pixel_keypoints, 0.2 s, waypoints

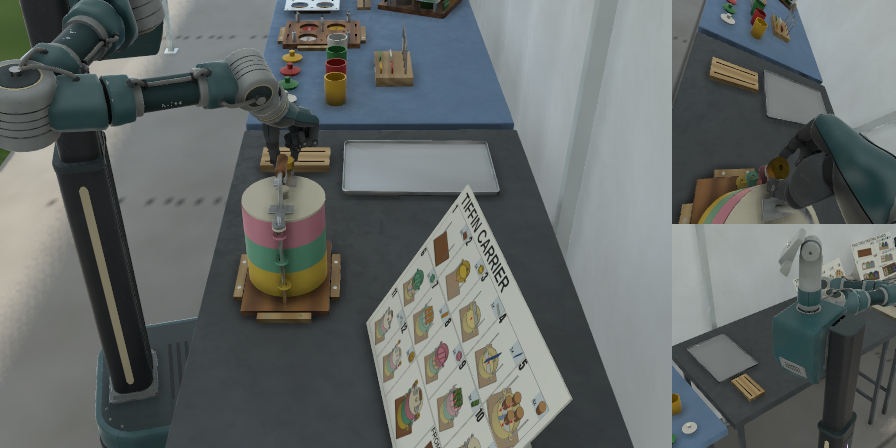R -86 -112 1321, 1 82 57, 51 -50 70, 16, tips 16 25 125, 15 68 126, 7 45 70, -10 42 63, -21 41 57. Base. Camera 867, -1 -82 -58

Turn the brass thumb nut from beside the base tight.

R447309500444411499457395501t491500500i508500500m500500499r500500499l500500500 B500500500
